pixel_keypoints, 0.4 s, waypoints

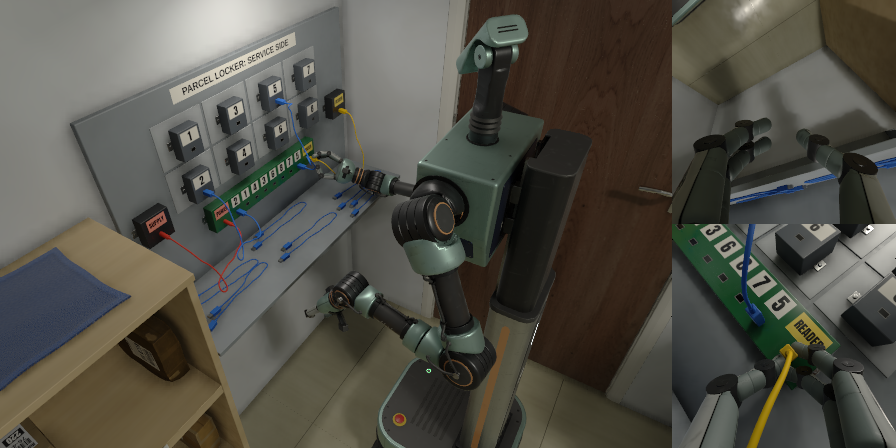R -75 -226 1695, -95 -32 -4, 32 -94 -13, 0, tips 0 -3 139, 12 15 147, -12 0 141. L -47 255 1361, -36 40 84, -88 16 -45, 26, tips 0 22 145, 12 -22 147, -12 -21 146. Base. Camera 1849, -5 -78 -62

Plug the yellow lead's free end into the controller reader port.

R508420501475408502477400502t500521486i500471485m500488493 L497614501475633501489627501t500500500i500500500m500500500 B500500500
